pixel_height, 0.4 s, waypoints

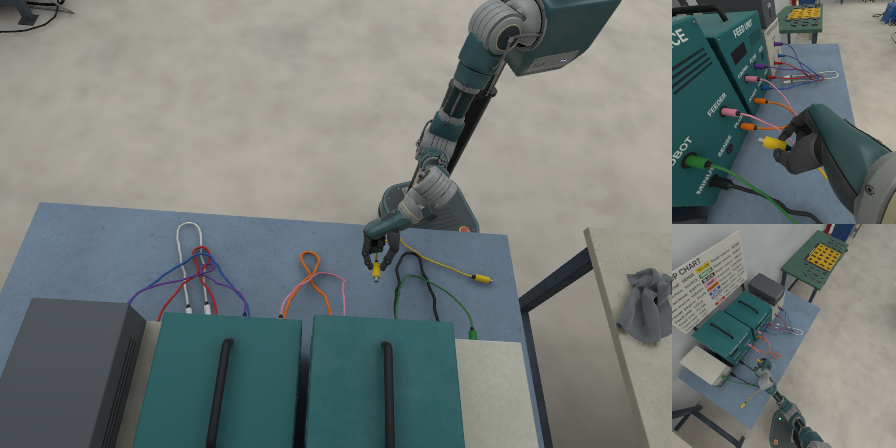R 169 926 411, -2 77 -64, -99 7 12, 3, tips 16 35 123, 17 61 125, 7 46 63, -10 43 56, -22 42 51. Base. Camera 1108, 7 87 49, 100 -8 0

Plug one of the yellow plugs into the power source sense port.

R367305093515490497497t503527488i503473487m500500500r500500500l501499501 B500500500
